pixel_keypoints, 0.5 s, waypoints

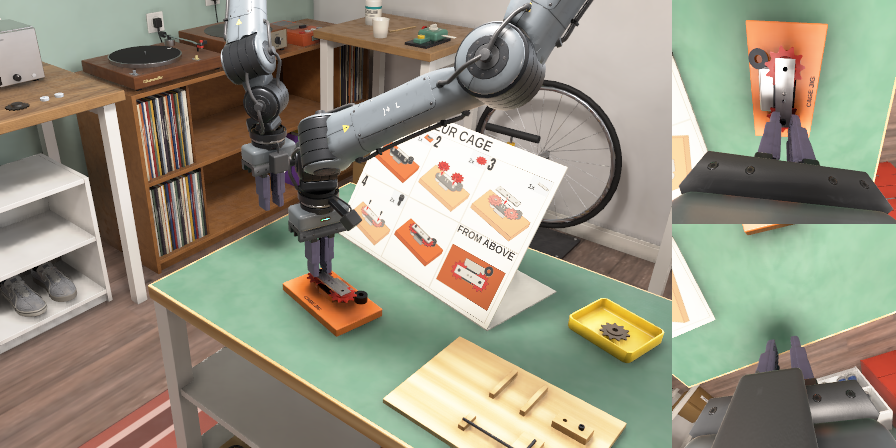R -129 -46 1303, -1 87 49, -81 28 -52, 20. L -29 75 1170, 0 87 49, -89 23 -40, 14. Base. Camera 1539, 0 -87 -49

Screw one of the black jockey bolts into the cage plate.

R432380500443460500426468500 L483471502483568494482553508 B500500500
